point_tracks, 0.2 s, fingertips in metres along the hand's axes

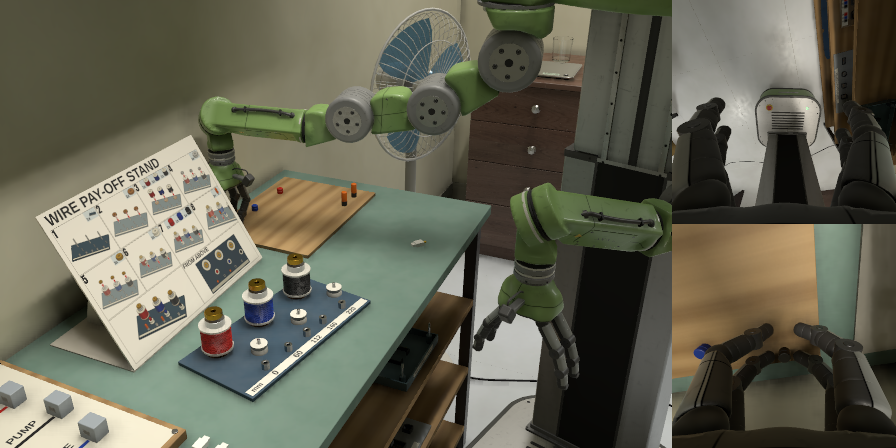R -251 -7 1646, 2 89 45, -59 38 -72, 22, tips 18 -19 147, 18 19 147, -18 19 147, -18 -19 147. L 302 212 1129, 3 89 45, -74 -28 61, 126, tips 18 74 147, 18 -74 147, -18 -74 147, -18 74 147. Base. Camera 748, -3 -89 -45
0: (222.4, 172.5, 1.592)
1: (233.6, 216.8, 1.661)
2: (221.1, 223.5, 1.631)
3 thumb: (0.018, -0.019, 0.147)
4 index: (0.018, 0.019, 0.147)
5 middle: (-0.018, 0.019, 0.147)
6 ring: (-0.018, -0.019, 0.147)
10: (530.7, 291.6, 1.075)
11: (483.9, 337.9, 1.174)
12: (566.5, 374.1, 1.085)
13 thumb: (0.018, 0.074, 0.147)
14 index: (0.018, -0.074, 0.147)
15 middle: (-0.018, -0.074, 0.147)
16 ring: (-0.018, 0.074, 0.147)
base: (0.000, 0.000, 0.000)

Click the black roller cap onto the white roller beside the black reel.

0: (222.3, 172.6, 1.592)
1: (231.8, 217.8, 1.657)
2: (222.6, 222.7, 1.635)
3 thumb: (0.018, -0.013, 0.147)
4 index: (0.018, 0.013, 0.147)
5 middle: (-0.018, 0.015, 0.147)
6 ring: (-0.018, -0.015, 0.147)
10: (530.7, 291.5, 1.075)
11: (483.8, 337.8, 1.173)
12: (566.5, 374.1, 1.084)
